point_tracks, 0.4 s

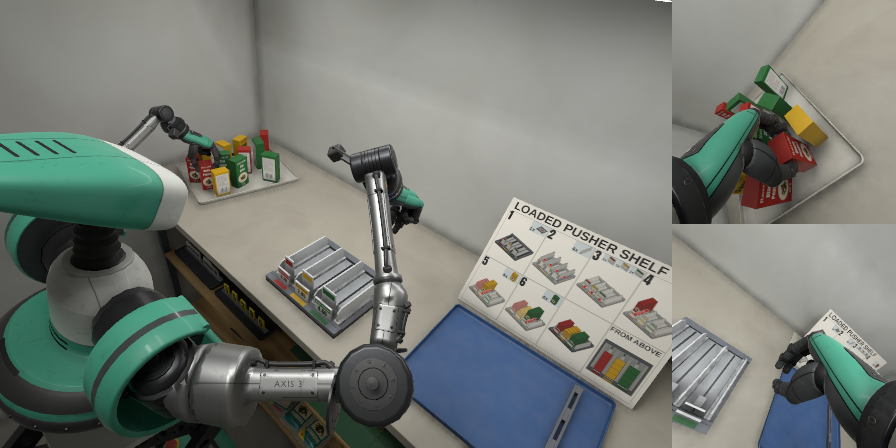R 110 10 817, -7 80 60, 69 -39 60, 15, tips 16 32 124, 23 61 126, 7 62 125, -10 40 66, -21 39 60. L -451 -198 1348, -6 80 60, -90 22 -38, 39, tips 15 -20 124, 24 -73 125, 5 -74 125, -10 -41 58, -21 -41 53. Base. Camera 772, 6 -80 -60
0: (396.6, 178.4, 0.745)
1: (382.0, 231.3, 0.806)
2: (392.2, 224.6, 0.827)
3: (0.016, 0.032, 0.124)
4: (0.023, 0.061, 0.126)
5: (0.007, 0.062, 0.125)
6: (-0.010, 0.040, 0.066)
7: (-0.021, 0.039, 0.060)
10: (199.7, 133.3, 1.277)
11: (196.0, 167.1, 1.337)
12: (213.4, 164.4, 1.360)
13: (0.015, -0.020, 0.124)
14: (0.024, -0.073, 0.125)
15: (0.005, -0.074, 0.125)
16: (-0.010, -0.041, 0.058)
17: (-0.021, -0.041, 0.053)
base: (0.000, 0.000, 0.000)

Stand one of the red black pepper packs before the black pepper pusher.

0: (396.6, 178.4, 0.744)
1: (382.0, 231.4, 0.806)
2: (392.3, 224.6, 0.827)
7: (-0.021, 0.039, 0.059)
10: (196.8, 114.4, 1.239)
11: (195.5, 149.8, 1.302)
12: (208.9, 147.9, 1.319)
13: (0.019, -0.060, 0.109)
14: (0.022, -0.051, 0.118)
15: (0.005, -0.053, 0.117)
16: (-0.010, -0.042, 0.057)
17: (-0.021, -0.042, 0.051)
